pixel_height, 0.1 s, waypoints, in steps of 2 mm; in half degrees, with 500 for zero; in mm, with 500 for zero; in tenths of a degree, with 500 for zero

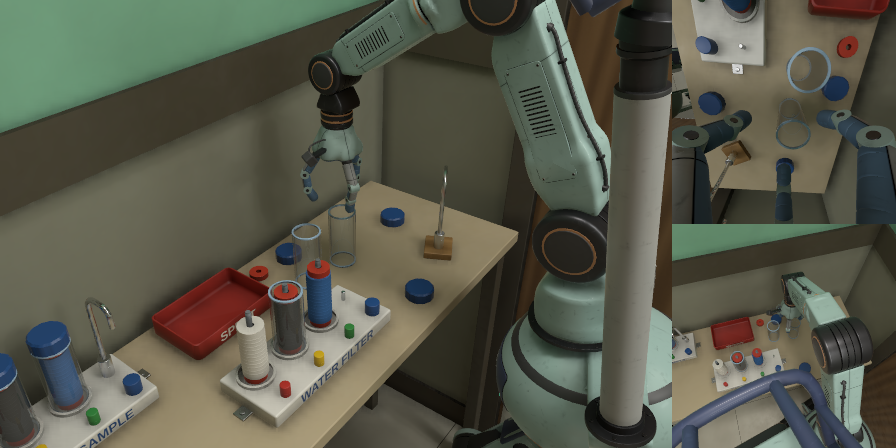R -8 614 1063, 0 100 -1, -44 1 90, 80, tips 0 -48 147, 42 24 147, -42 24 146. Base. Camera 1619, -1 54 84, 100 2 0

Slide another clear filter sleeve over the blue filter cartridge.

R341198487501501500501t500500500i501500500m500500500 B500500500
